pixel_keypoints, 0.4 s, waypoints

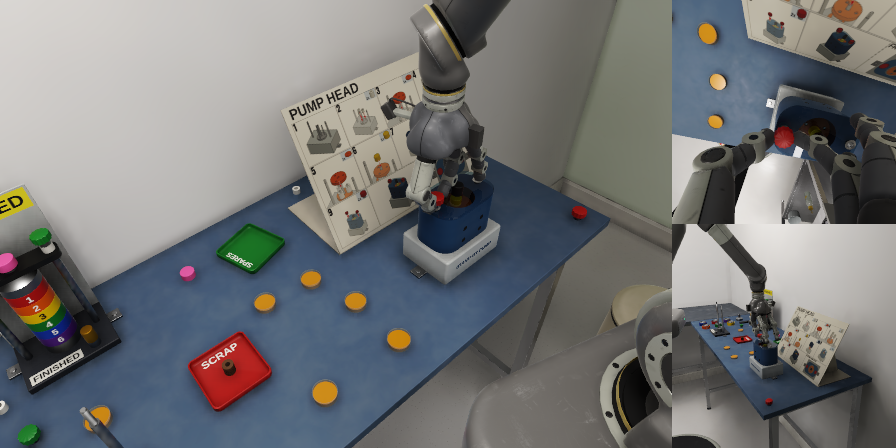R 170 -50 817, 9 72 69, 63 -58 51, 22, tips 0 -24 175, 30 95 176, 0 21 177, -30 95 177. Base. Camera 703, -7 -73 -68

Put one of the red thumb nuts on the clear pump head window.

R601363504590455515606454487t500514495i500501500m500479492r500500500 B500500500
